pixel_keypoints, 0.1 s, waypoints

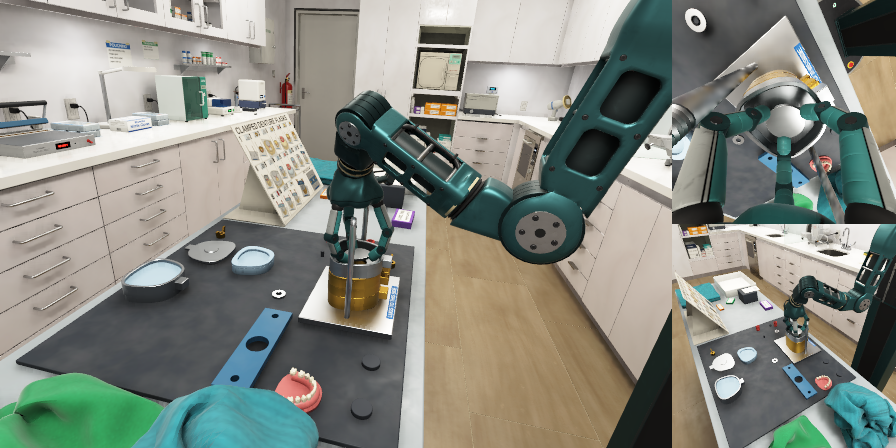R 36 49 662, 4 94 33, 19 32 -93, 40, tips 0 -27 152, 26 15 152, -24 14 152. Base. Camera 1287, 5 -92 -38

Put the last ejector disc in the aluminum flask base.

R518443502516534491522548512t500531484i461478473m538480473 B500500500
